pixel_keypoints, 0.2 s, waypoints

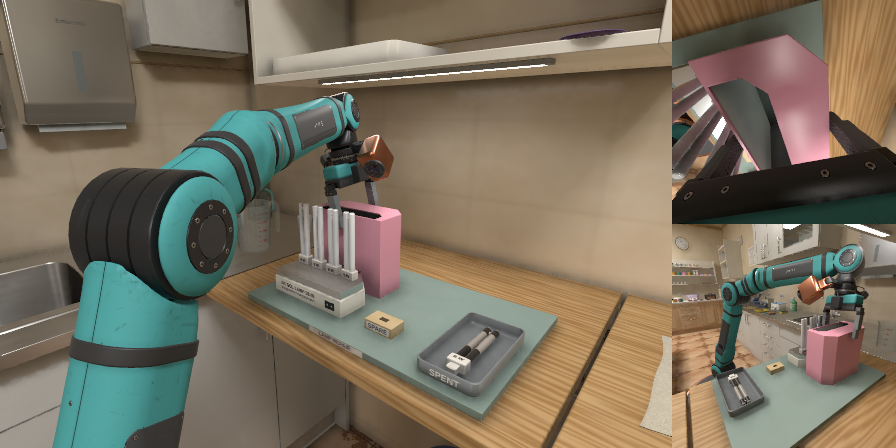R 49 -20 884, 21 96 20, 69 -29 67, 110. Camera 401, -2 -96 -28

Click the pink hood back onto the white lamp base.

R520428501502515508539496511
